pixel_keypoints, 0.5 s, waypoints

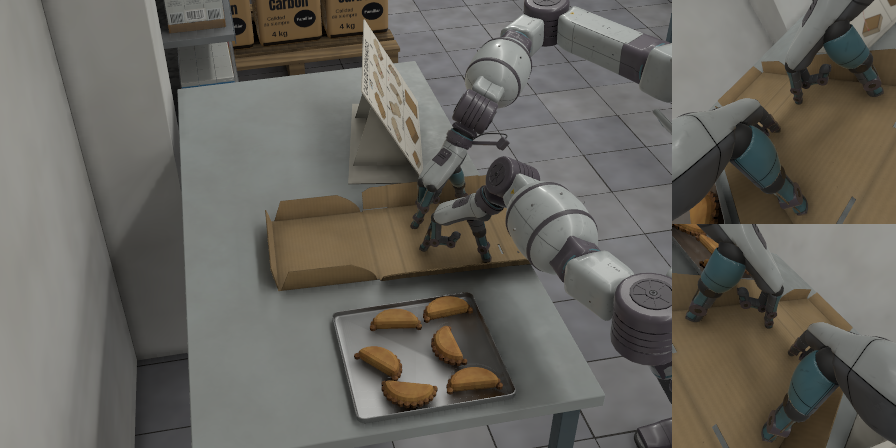R 245 -28 1991, 4 80 60, -83 36 -42, 87, tips 20 -15 151, 21 130 153, 9 54 93. L 265 59 1872, 5 80 60, 95 15 -28, 84, tips 23 13 152, 22 -128 153, 8 -54 93. Base. Camera 1195, -5 -80 -60

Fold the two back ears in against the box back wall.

R598428492610481491582502493t503506502i502501500m500500500 L616484492638554492590544492t497499500i499497499m500500500 B500500500
